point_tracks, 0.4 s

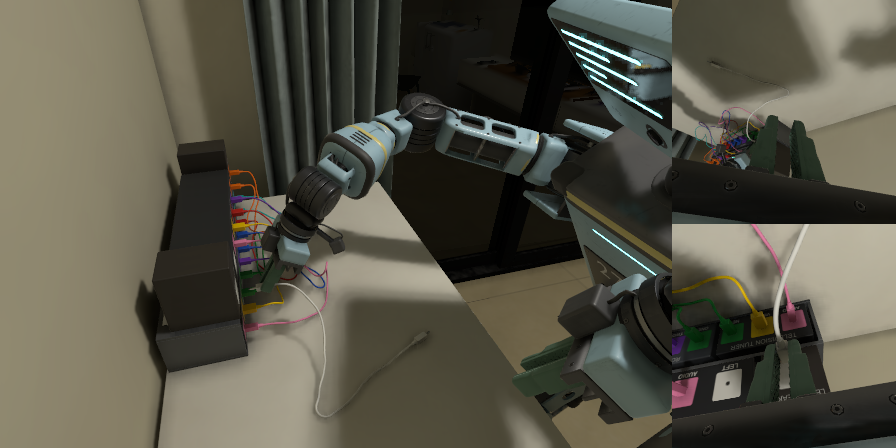R -132 112 762, -46 80 39, 25 54 -80, 11. L 191 146 386, -37 54 76, -63 45 -63, 14. Base. Camera 1433, -2 -83 -56
0: (292.6, 232.0, 0.715)
1: (265.3, 276.1, 0.774)
2: (267.0, 286.7, 0.750)
10: (652.5, 332.1, 0.295)
11: (526.5, 386.1, 0.375)
12: (537.9, 361.7, 0.397)
base: (0.000, 0.000, 0.000)

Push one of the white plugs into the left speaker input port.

0: (278.4, 234.2, 0.711)
1: (252.1, 280.1, 0.765)
2: (252.9, 287.1, 0.749)
10: (652.9, 332.2, 0.295)
11: (526.9, 386.2, 0.375)
12: (538.3, 361.7, 0.397)
